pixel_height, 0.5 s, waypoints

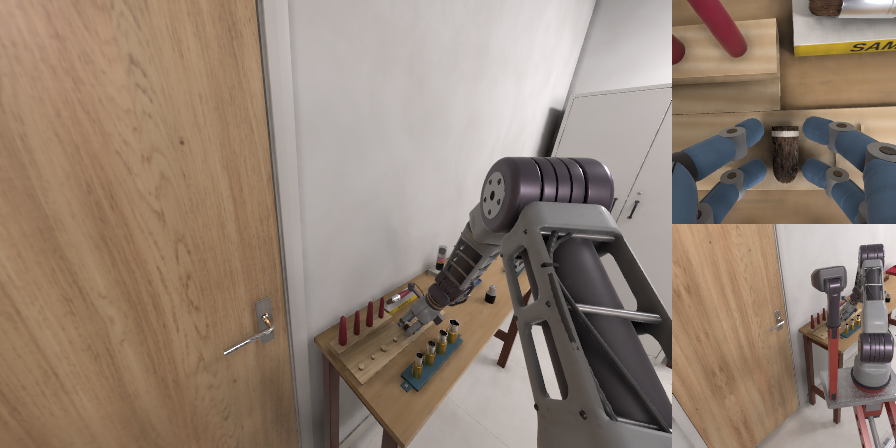R 251 593 604, -31 90 30, 79 7 61, 29, tips 18 -22 146, 18 22 146, -18 22 146, -18 -22 147. Base. Camera 617, 0 34 94, 100 0 0

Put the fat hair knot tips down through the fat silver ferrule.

R407318049493499493499t500501500i500500500m500501501r500500500 B500500500
